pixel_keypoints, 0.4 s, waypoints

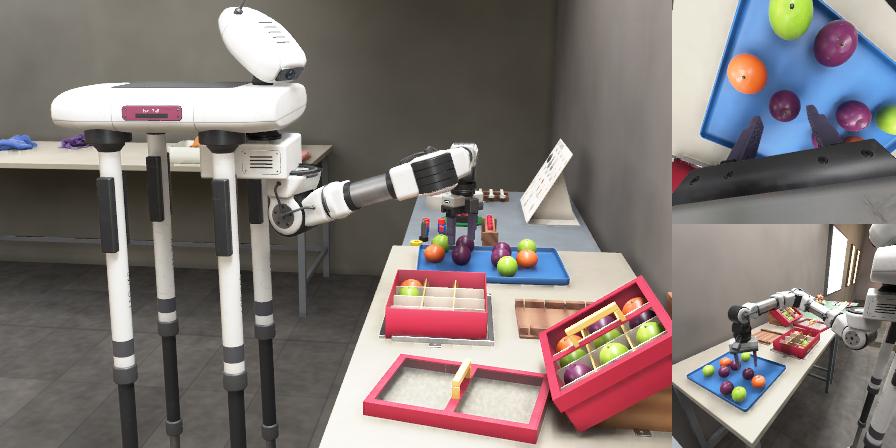R 335 37 2161, 1 97 24, 81 -15 56, 61. Base. Camera 1481, -1 -97 -24

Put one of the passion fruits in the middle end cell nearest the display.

R625455501612525501634517500 B500500500
